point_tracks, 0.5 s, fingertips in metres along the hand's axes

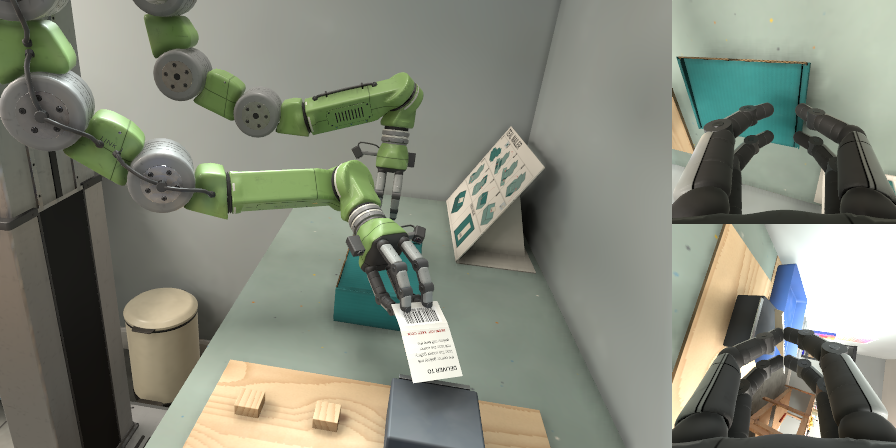R 113 116 715, 36 73 -58, 25 -68 -69, 0, tips 18 -6 146, 18 5 147, -18 5 146, -18 -6 146. L 110 -29 1093, -11 98 18, 13 -16 98, 23, tips 19 20 147, 18 -19 147, -18 -20 147, -18 20 147. Base. Camera 1381, 7 -91 -41
0: (378.0, 240.9, 0.785)
1: (409.8, 306.3, 0.722)
2: (414.7, 298.5, 0.708)
3 thumb: (0.018, -0.006, 0.146)
4 index: (0.018, 0.005, 0.147)
5 middle: (-0.018, 0.005, 0.146)
6 ring: (-0.018, -0.006, 0.146)
10: (391.7, 156.1, 1.072)
11: (384.7, 208.7, 1.115)
12: (384.2, 211.4, 1.072)
13 thumb: (0.019, 0.020, 0.147)
14 index: (0.018, -0.019, 0.147)
15 middle: (-0.018, -0.020, 0.147)
16 ring: (-0.018, 0.020, 0.147)
base: (0.000, 0.000, 0.000)

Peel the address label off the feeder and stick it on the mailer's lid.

0: (365.0, 224.8, 0.847)
1: (410.7, 277.9, 0.807)
2: (416.4, 270.1, 0.795)
3 thumb: (0.018, 0.005, 0.141)
4 index: (0.018, -0.012, 0.138)
5 middle: (-0.018, -0.011, 0.138)
6 ring: (-0.018, 0.008, 0.139)
10: (403.7, 154.3, 1.092)
11: (396.6, 205.9, 1.136)
12: (396.3, 208.6, 1.093)
14 index: (0.018, -0.020, 0.147)
